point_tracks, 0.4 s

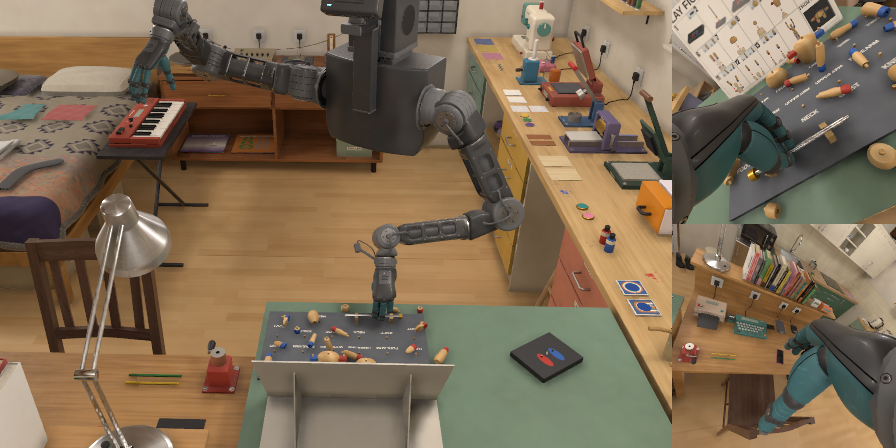R -482 -356 1690, 0 85 52, -52 45 -73, 96, tips 15 -12 123, 21 106 124, 4 106 125, -13 107 122. L 122 258 1788, -1 86 52, 4 -52 86, 4, tips 15 -37 124, 24 -55 125, 6 -56 125, -10 -40 65. Base. Camera 1186, 0 -85 -52
0: (149.5, 47.0, 1.627)
1: (171.7, 85.2, 1.732)
2: (140.6, 97.9, 1.648)
3: (0.015, -0.012, 0.123)
4: (0.021, 0.106, 0.124)
5: (0.004, 0.106, 0.125)
6: (-0.013, 0.107, 0.122)
10: (379.5, 279.2, 1.726)
11: (377.6, 310.6, 1.798)
12: (377.8, 315.9, 1.778)
13: (0.015, -0.037, 0.124)
14: (0.024, -0.055, 0.125)
15: (0.006, -0.056, 0.125)
16: (-0.010, -0.040, 0.065)
base: (0.000, 0.000, 0.000)

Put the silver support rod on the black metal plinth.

10: (379.5, 278.0, 1.724)
11: (377.6, 309.9, 1.795)
12: (377.8, 314.4, 1.777)
13: (0.016, -0.052, 0.119)
14: (0.022, -0.046, 0.123)
15: (0.006, -0.047, 0.122)
16: (-0.010, -0.040, 0.061)
